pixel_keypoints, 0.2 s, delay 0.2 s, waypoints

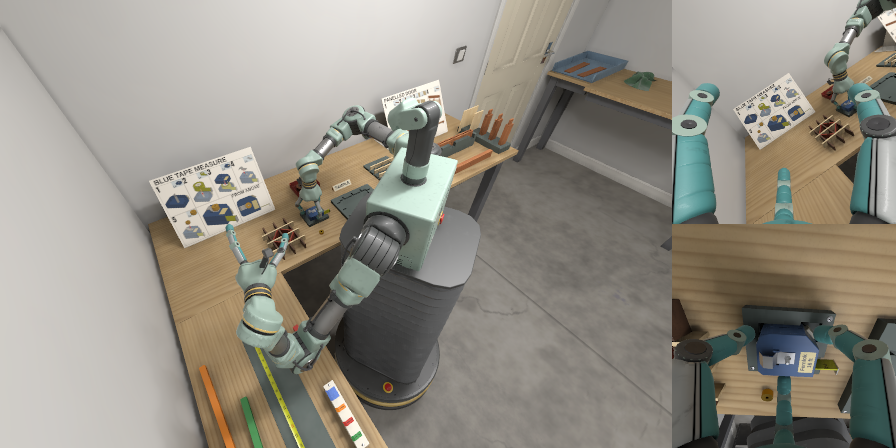R -104 -60 1357, 3 69 73, 99 -10 5, 73, tips 0 -44 147, 38 22 147, -39 23 146. L -215 55 792, -25 -65 72, 97 -23 13, 142, tips 0 82 147, 71 -41 147, -71 -41 147. Base. Camera 979, -3 -69 -73

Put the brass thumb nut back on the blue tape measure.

R473444492464477492487474492t500499500i501501500m500500500 L421583500448519500387541500 B500500500
